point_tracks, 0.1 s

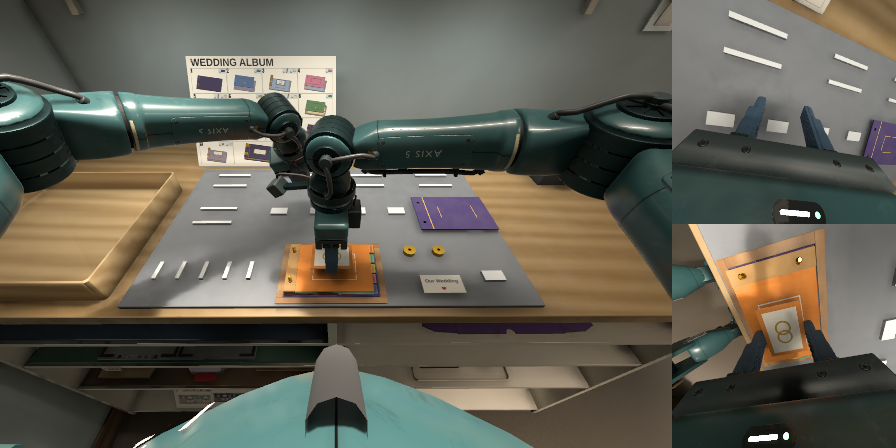R -8 52 476, -1 72 69, 0 -69 72, 54. L -57 -101 621, 18 35 92, 98 -14 -14, 50. Base. Head 0 44. Camera 435, 0 -72 -69
0: (330.6, 200.2, 0.393)
1: (330.7, 268.5, 0.449)
2: (331.0, 237.0, 0.503)
10: (294.7, 150.0, 0.511)
11: (325.3, 178.2, 0.616)
12: (296.7, 182.9, 0.626)
base: (0.000, 0.000, 0.000)
head: (0.001, 0.766)

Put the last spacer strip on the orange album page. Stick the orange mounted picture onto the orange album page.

0: (333.5, 208.4, 0.405)
1: (333.1, 272.5, 0.464)
2: (333.5, 243.7, 0.513)
10: (294.7, 150.1, 0.511)
11: (325.3, 178.2, 0.616)
12: (296.8, 183.0, 0.626)
head: (-0.002, 0.767)
